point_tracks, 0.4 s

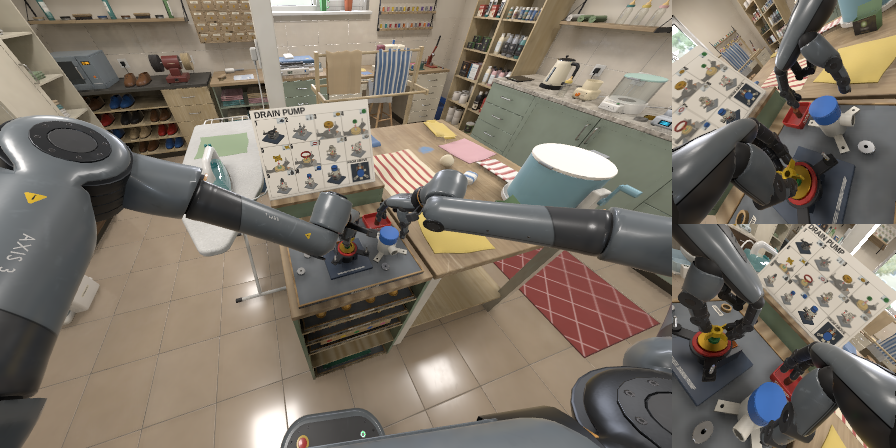R 172 4 687, -1 70 71, -54 -60 59, 76, tips 17 1 124, 28 93 125, 6 93 125, -13 40 67. L 38 42 663, 0 70 72, -29 68 -67, 18, tips 16 -28 123, 25 -63 124, 6 -62 124, -14 -43 57. Base. Head -6 46. Camera 620, 0 -70 -71
0: (399.5, 193.0, 0.601)
1: (402.3, 234.0, 0.659)
2: (380.8, 215.1, 0.715)
3: (0.017, 0.001, 0.124)
4: (0.028, 0.093, 0.125)
5: (0.006, 0.093, 0.125)
6: (-0.013, 0.040, 0.067)
10: (349.7, 206.8, 0.577)
11: (346.1, 242.0, 0.650)
12: (349.4, 232.7, 0.675)
13: (0.016, -0.028, 0.123)
14: (0.025, -0.063, 0.124)
15: (0.006, -0.062, 0.124)
16: (-0.014, -0.043, 0.057)
base: (0.000, 0.000, 0.000)
head: (-0.111, 0.794)

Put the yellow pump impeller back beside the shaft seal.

0: (399.4, 193.0, 0.602)
1: (402.2, 233.9, 0.660)
2: (380.8, 215.0, 0.716)
4: (0.027, 0.092, 0.125)
6: (-0.013, 0.040, 0.066)
10: (348.8, 207.4, 0.578)
11: (346.0, 240.7, 0.656)
12: (348.0, 235.0, 0.672)
13: (0.018, -0.040, 0.120)
14: (0.025, -0.057, 0.123)
15: (0.006, -0.058, 0.122)
head: (-0.113, 0.794)
